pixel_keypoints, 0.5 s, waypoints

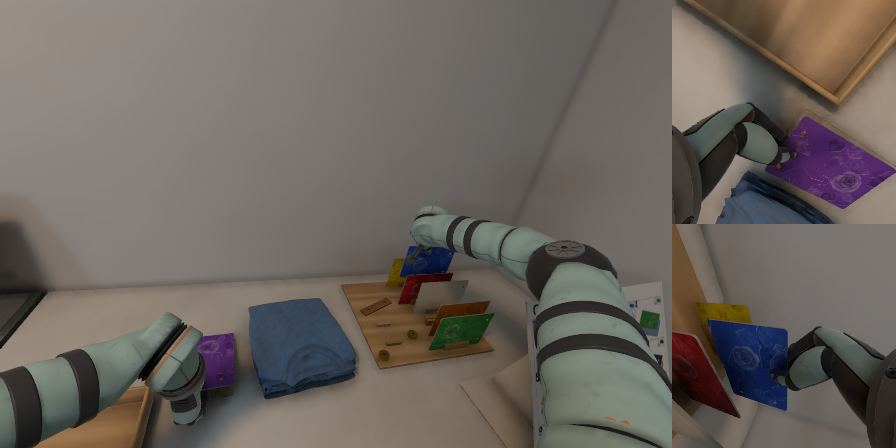R 256 72 824, 50 62 60, -30 -52 80, 0, tips 13 33 104, 17 43 105, 4 42 105. L -241 287 519, -12 20 97, -7 -98 19, 3, tips 10 -31 105, 14 -46 106, 3 -47 105. Base. Head -40 15. Camera 546, 15 -89 -43

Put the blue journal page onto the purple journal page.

R564458421586500433582494434t502512495i500491496m500496498 L328783410361725434363767419t502509500i502488500m500491500 B500500500 E500500
